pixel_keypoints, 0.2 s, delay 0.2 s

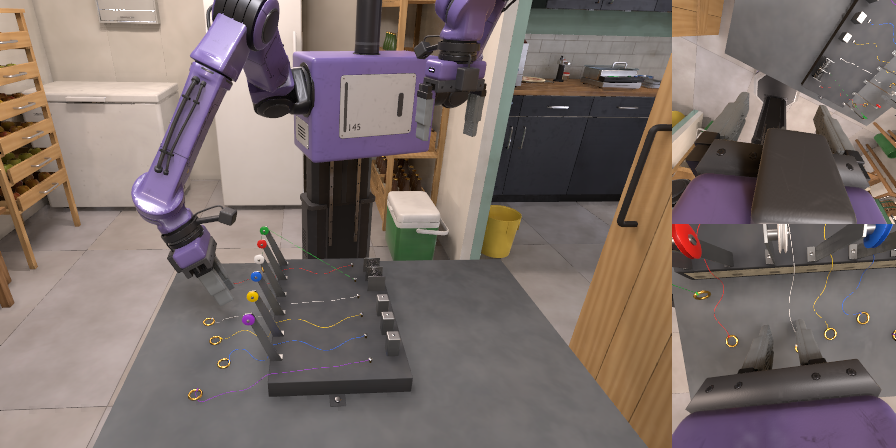R -209 126 799, 42 81 40, 17 37 -91, 34. L 205 -173 789, -2 89 45, -93 14 -33, 94. Base. Camera 1376, 2 -89 -45

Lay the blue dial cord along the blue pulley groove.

R368577348387650373388683368 L619257500 B500500500
